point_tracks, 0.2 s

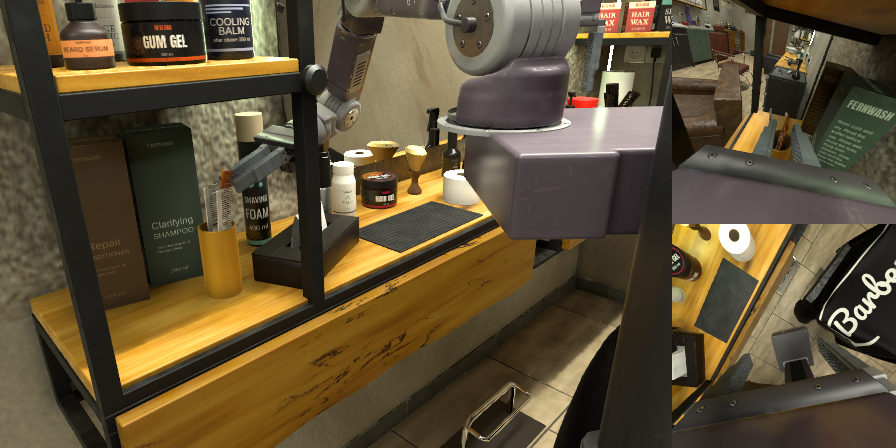R 384 -246 894, 3 93 35, 100 -1 -5, 110. L -168 -71 834, -66 57 -49, -70 -23 68, 26. Camera 412, -3 -93 -36
0: (559.9, 11.2, 0.852)
1: (514.1, 85.4, 0.897)
2: (588.7, 83.4, 0.891)
10: (285.0, 144.7, 0.893)
11: (225.8, 177.9, 0.850)
12: (241.4, 182.6, 0.818)

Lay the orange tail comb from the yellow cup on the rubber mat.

0: (560.0, 11.2, 0.852)
1: (514.1, 85.4, 0.897)
2: (588.7, 83.5, 0.891)
10: (284.2, 145.2, 0.891)
11: (225.5, 178.8, 0.847)
12: (239.7, 183.1, 0.818)
